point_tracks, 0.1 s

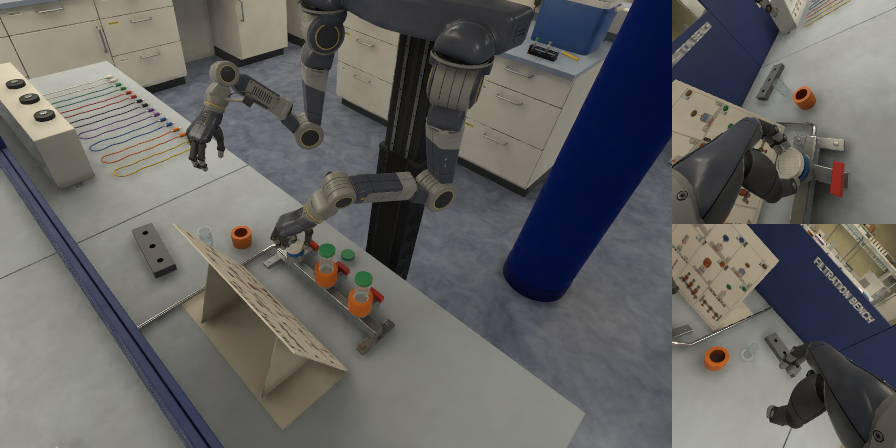R -353 -182 1166, -4 73 68, -50 57 -65, 57, tips 14 10 125, 24 82 126, 6 82 125, -10 40 66, -22 39 60. L -113 54 1096, -4 73 68, 99 9 -5, 40, tips 15 -18 124, 23 -73 125, 6 -72 125, -10 -43 56, -22 -42 51. Base. Camera 895, 4 -73 -68
0: (203.2, 120.8, 1.084)
1: (219.9, 152.6, 1.190)
2: (201.1, 165.4, 1.141)
3: (0.014, 0.010, 0.125)
4: (0.024, 0.082, 0.126)
5: (0.006, 0.082, 0.125)
6: (-0.010, 0.040, 0.066)
7: (-0.022, 0.039, 0.060)
10: (291.2, 209.2, 1.015)
11: (303.9, 244.2, 1.095)
12: (281.7, 242.0, 1.098)
13: (0.015, -0.018, 0.124)
14: (0.023, -0.073, 0.125)
15: (0.006, -0.072, 0.125)
16: (-0.010, -0.043, 0.056)
17: (-0.022, -0.042, 0.051)
base: (0.000, 0.000, 0.000)

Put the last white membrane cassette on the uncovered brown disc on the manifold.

0: (203.2, 120.8, 1.084)
1: (219.9, 152.6, 1.191)
2: (201.1, 165.4, 1.141)
3: (0.015, 0.011, 0.125)
7: (-0.021, 0.039, 0.060)
10: (291.1, 209.2, 1.015)
11: (301.0, 243.9, 1.096)
12: (284.4, 242.3, 1.098)
13: (0.016, -0.033, 0.121)
14: (0.023, -0.065, 0.124)
15: (0.006, -0.066, 0.124)
16: (-0.010, -0.044, 0.055)
17: (-0.022, -0.042, 0.050)
